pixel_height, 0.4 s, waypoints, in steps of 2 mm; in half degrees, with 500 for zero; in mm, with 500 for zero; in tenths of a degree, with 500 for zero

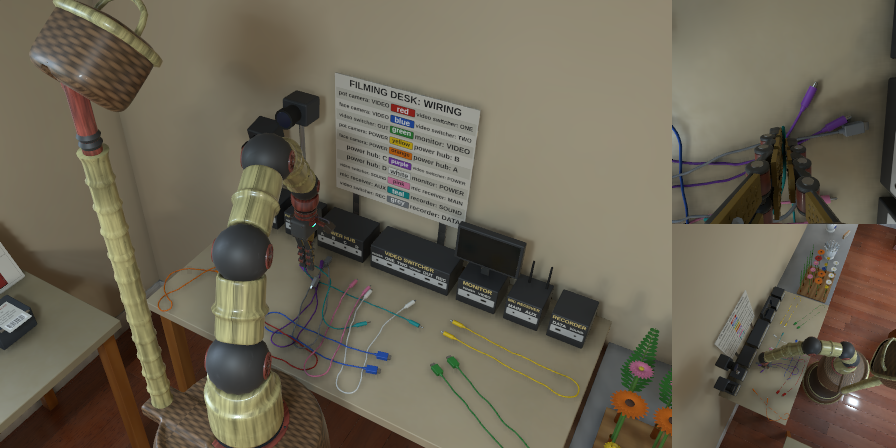R -98 1330 1476, 0 100 -1, 52 0 85, 3. Base. Camera 2271, -1 63 78, 100 1 0

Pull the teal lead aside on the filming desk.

R296268466500500500498 B500500500
